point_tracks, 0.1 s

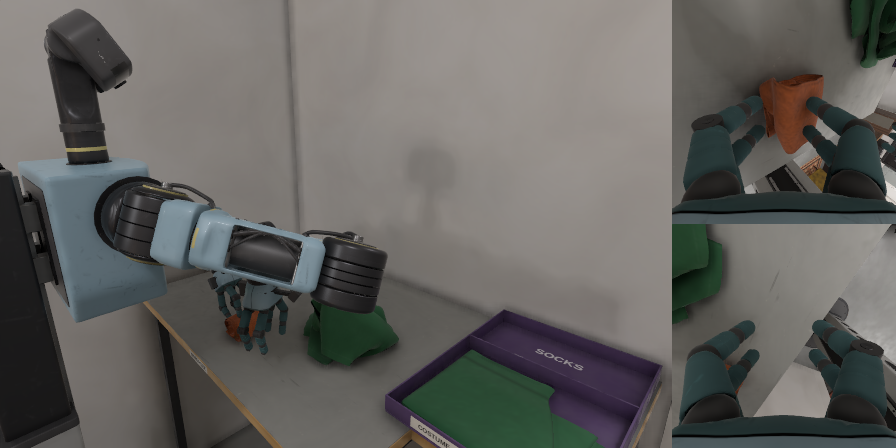R -152 244 836, 2 96 28, -36 27 -89, 59, tips 19 -38 131, 19 37 131, -19 37 131, -19 -37 131. L -269 252 1087, 44 88 -17, 57 -42 -71, 44, tips 18 31 131, 19 -30 131, -19 -30 131, -19 30 131. Base. Camera 574, -3 -96 -27
0: (260.7, 284.7, 0.803)
1: (274.1, 326.3, 0.871)
2: (255.0, 345.4, 0.801)
3: (0.019, -0.038, 0.131)
4: (0.019, 0.037, 0.131)
5: (-0.019, 0.037, 0.131)
6: (-0.019, -0.037, 0.131)
10: (223.2, 273.7, 1.108)
11: (244.2, 309.3, 1.064)
12: (235.2, 315.2, 1.110)
13: (0.018, 0.031, 0.131)
14: (0.019, -0.030, 0.131)
15: (-0.019, -0.030, 0.131)
16: (-0.019, 0.030, 0.131)
base: (0.000, 0.000, 0.000)

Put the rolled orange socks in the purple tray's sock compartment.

0: (260.5, 284.7, 0.803)
1: (274.0, 326.3, 0.871)
2: (254.7, 345.5, 0.800)
3: (0.019, -0.037, 0.131)
4: (0.019, 0.038, 0.131)
10: (223.6, 272.3, 1.104)
11: (244.2, 309.1, 1.065)
12: (234.2, 313.9, 1.114)
13: (0.018, 0.032, 0.131)
14: (0.019, -0.032, 0.131)
15: (-0.019, -0.032, 0.131)
16: (-0.019, 0.032, 0.131)
